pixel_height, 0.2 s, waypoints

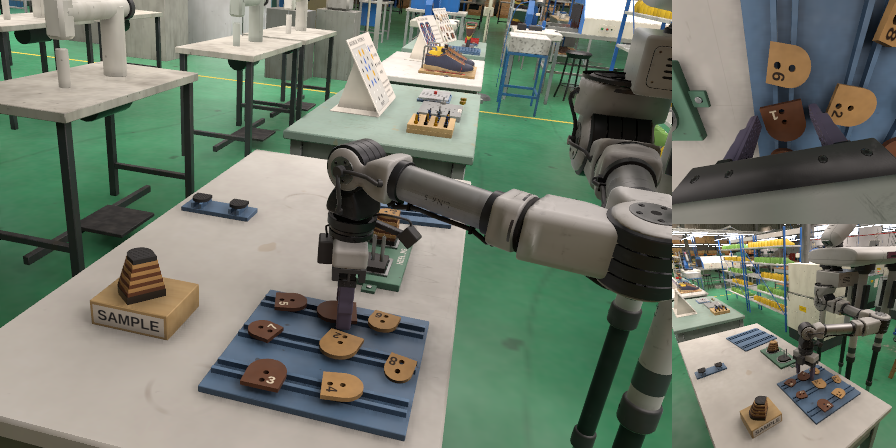R 49 464 779, 0 100 1, -1 1 -100, 68. Base. Camera 494, 3 39 92, 100 -8 0

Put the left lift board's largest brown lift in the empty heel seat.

R343306031500501500478 B500500500
